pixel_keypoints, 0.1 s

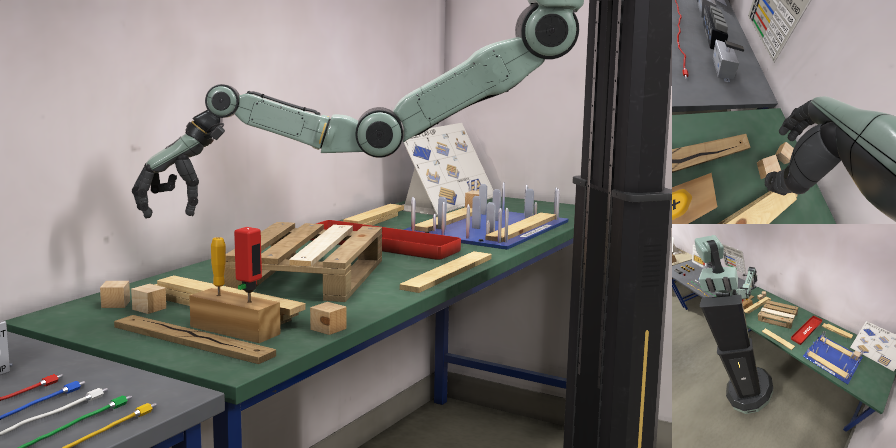R -363 -33 2085, 0 98 21, -99 2 -10, 70, tips 20 11 148, 31 101 150, 8 101 150, -13 48 79. Base. Camera 1496, 0 -98 -21

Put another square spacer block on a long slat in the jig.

R331394500353475499314476500t500500500i500500500m500500500r500500500 B543500486
